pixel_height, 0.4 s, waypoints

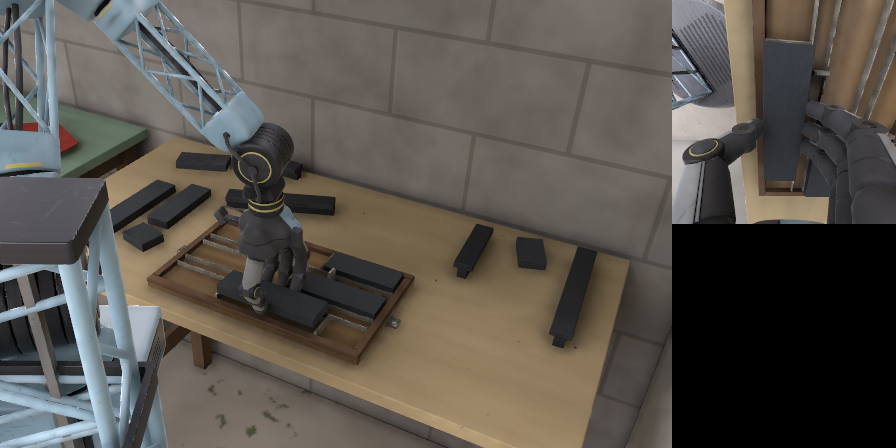R -98 776 975, 2 100 3, 45 -4 89, 49, tips 0 -38 175, 30 35 178, 0 35 178, -30 34 178. Base. Camera 836, 1 54 84, 100 -2 0

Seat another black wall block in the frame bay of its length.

R270294048500500500485t500525493i500487497m500487497r500487497
